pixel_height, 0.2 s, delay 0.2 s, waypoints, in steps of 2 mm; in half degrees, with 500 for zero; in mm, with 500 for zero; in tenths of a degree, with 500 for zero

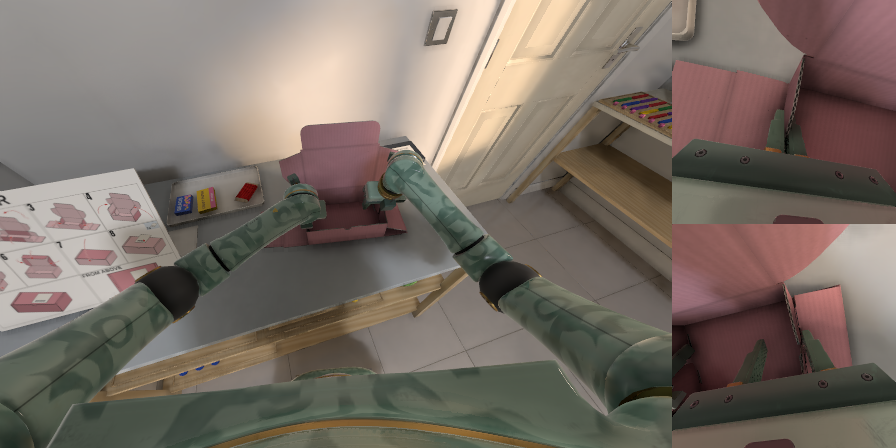R 118 520 447, -14 93 34, 98 10 15, 50. L -90 558 432, -7 86 51, 99 0 14, 3. Base. Camera 1356, 0 81 58, 100 0 0

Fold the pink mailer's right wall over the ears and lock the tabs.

R377206408519503488475 L307216396499500500498 B500500500
